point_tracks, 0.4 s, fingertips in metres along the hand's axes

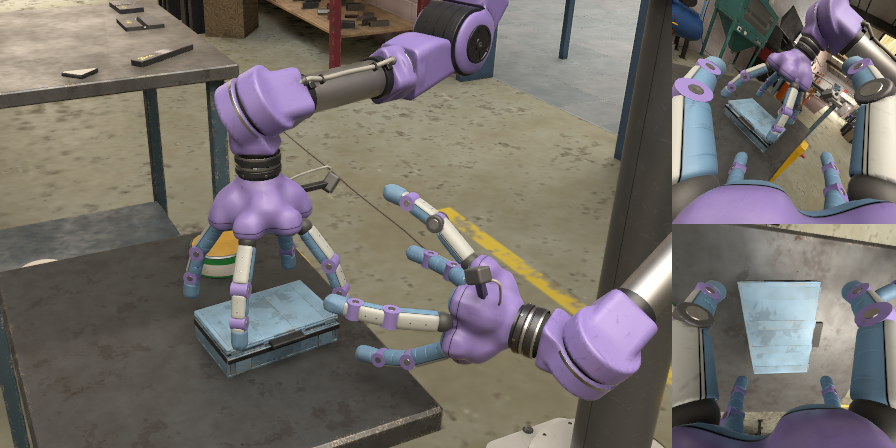R -96 98 1144, 2 91 41, -23 41 -88, 195, tips 0 -110 179, 109 0 179, 0 109 179, -109 0 179. L 57 67 1042, -86 -29 43, 14 -93 -34, 195, tips 0 110 179, 110 0 179, 0 -110 179, -110 0 179. Camera 683, 1 -89 -45
0: (260.3, 214.6, 1.094)
1: (286.9, 259.6, 1.239)
2: (239.0, 335.3, 1.049)
3 thumb: (0.000, -0.110, 0.179)
4 index: (0.109, 0.000, 0.179)
5 middle: (0.000, 0.109, 0.179)
6 ring: (-0.109, 0.000, 0.179)
10: (468.8, 308.3, 0.990)
11: (394.6, 195.8, 1.005)
12: (366.9, 351.8, 1.078)
13 thumb: (0.000, 0.110, 0.179)
14 index: (0.110, 0.000, 0.179)
15 middle: (0.000, -0.110, 0.179)
16 ring: (-0.110, 0.000, 0.179)

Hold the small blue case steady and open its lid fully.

0: (259.7, 222.2, 1.100)
1: (284.9, 268.5, 1.237)
2: (240.6, 339.2, 1.061)
3 thumb: (0.000, -0.098, 0.179)
4 index: (0.097, 0.000, 0.179)
5 middle: (0.000, 0.097, 0.179)
6 ring: (-0.097, 0.000, 0.179)
10: (469.1, 308.1, 0.990)
11: (394.8, 195.6, 1.005)
12: (367.1, 351.7, 1.078)
